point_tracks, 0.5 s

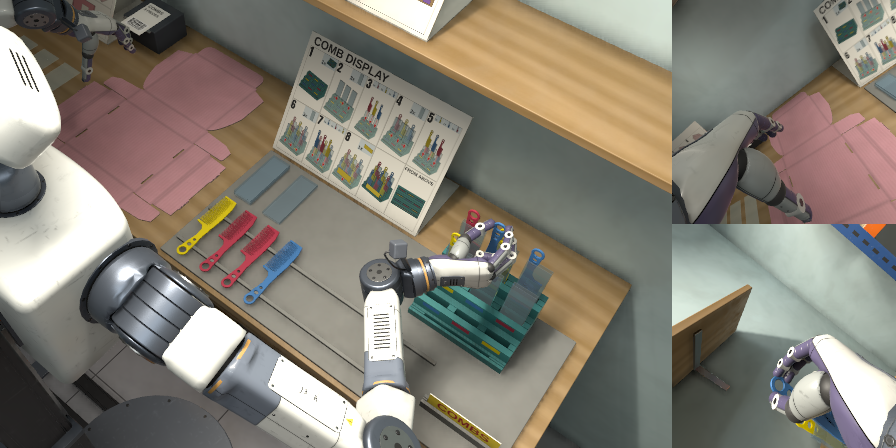R 277 12 1180, 62 -68 39, 78 47 -42, 18, tips 16 30 124, 24 62 126, 7 63 125, -10 43 56, -22 42 51. L -468 -335 1422, -4 58 81, -61 63 -48, 96, tips 15 12 123, 21 -106 124, 4 -106 125, -13 -107 122, -28 -104 102. Camera 1272, 4 -58 -81
0: (458.5, 280.3, 1.133)
1: (487.7, 224.9, 1.188)
2: (507.1, 235.4, 1.172)
3: (0.016, 0.030, 0.124)
4: (0.024, 0.062, 0.126)
5: (0.007, 0.063, 0.125)
6: (-0.010, 0.043, 0.056)
7: (-0.022, 0.042, 0.051)
10: (93.4, 11.9, 1.324)
11: (85.3, 75.2, 1.394)
12: (128.6, 46.2, 1.450)
13: (0.015, 0.012, 0.123)
14: (0.021, -0.106, 0.124)
15: (0.004, -0.106, 0.125)
16: (-0.013, -0.107, 0.122)
17: (-0.028, -0.104, 0.102)

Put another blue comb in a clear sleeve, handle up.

0: (455.4, 296.5, 1.192)
1: (486.0, 247.3, 1.250)
2: (497.2, 253.4, 1.240)
3: (0.017, 0.047, 0.119)
4: (0.023, 0.054, 0.123)
5: (0.006, 0.056, 0.122)
6: (-0.010, 0.042, 0.056)
10: (94.0, 11.9, 1.324)
11: (85.8, 75.1, 1.394)
12: (129.1, 46.1, 1.450)
